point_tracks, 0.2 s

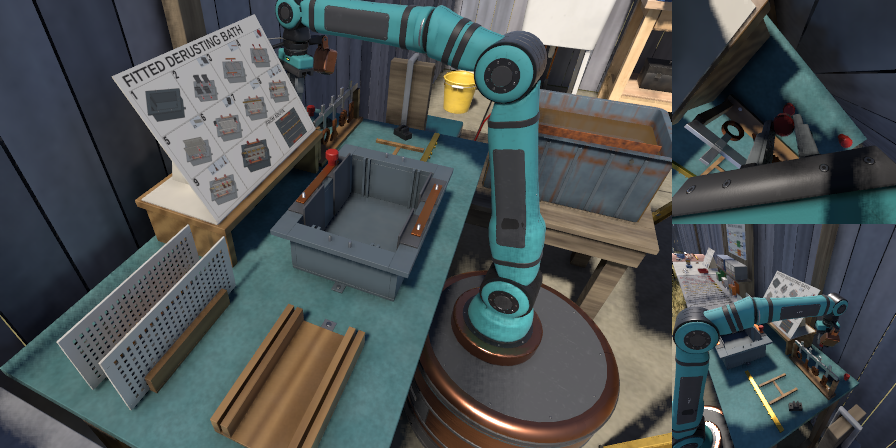R -117 -367 1192, -7 79 61, -58 -53 62, 27. Base. Camera 639, 0 -76 -65
0: (294.7, 51.9, 1.119)
1: (298.6, 98.2, 1.177)
2: (290.1, 92.7, 1.206)
base: (0.000, 0.000, 0.000)

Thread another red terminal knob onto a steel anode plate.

0: (311.4, 35.4, 1.072)
1: (313.8, 82.5, 1.142)
2: (309.8, 80.2, 1.154)
